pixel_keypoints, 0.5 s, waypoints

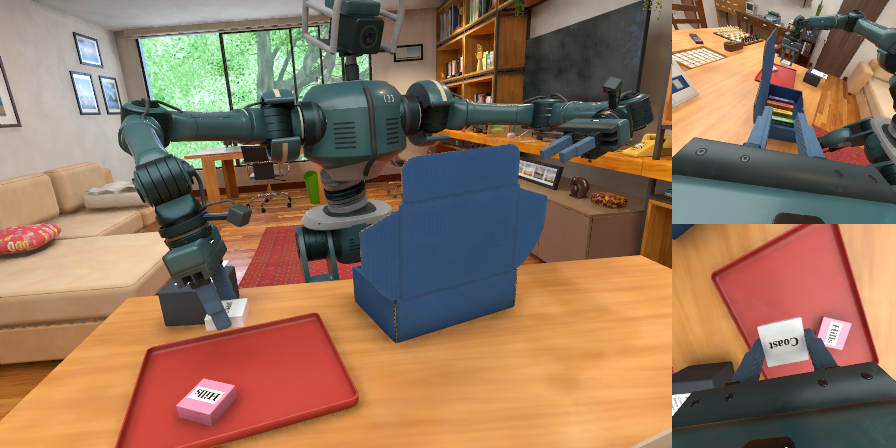R -166 130 575, 33 90 28, 8 26 -96, 54. L 421 -134 726, -87 44 -22, -36 -26 90, 32. Base. Camera 377, -7 -96 -29

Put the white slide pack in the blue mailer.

R484473617502557608512580630 L762358500
